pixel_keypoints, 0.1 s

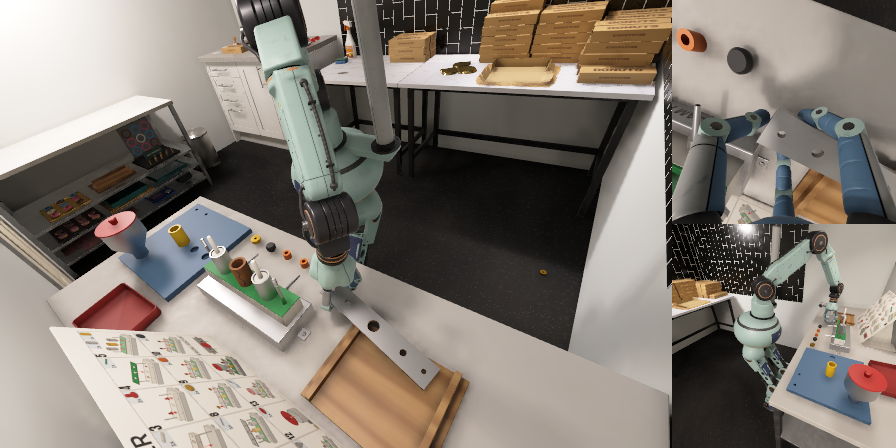R -5 155 690, 1 66 75, 69 53 -48, 38, tips 0 -27 146, 23 13 146, -23 13 146. Base. Camera 1397, -17 -74 -65

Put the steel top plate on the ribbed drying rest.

R494561488488598482502615494i495499499m504501499 B500500500
